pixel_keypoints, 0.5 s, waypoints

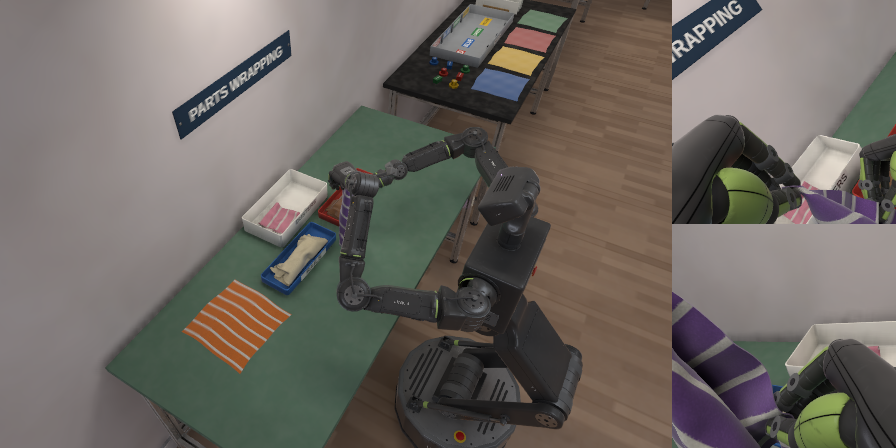R 46 -60 1717, -40 91 -10, -91 -38 17, 0, tips 15 40 125, 23 51 126, 4 48 126, -13 47 122, -28 49 110. L 31 -125 1526, -8 38 92, 43 85 -31, 0, tips 16 -44 125, 20 -56 127, 4 -43 123, -13 -47 122, -28 -49 110. Base. Camera 1407, -1 -69 -73

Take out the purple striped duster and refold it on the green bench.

R537394453527442490522438490t502521492i497489495m501494497r500500500l500500500 L498447509501474510502465510t501481492i500515495m500500499r500500500l500499500 B500500500
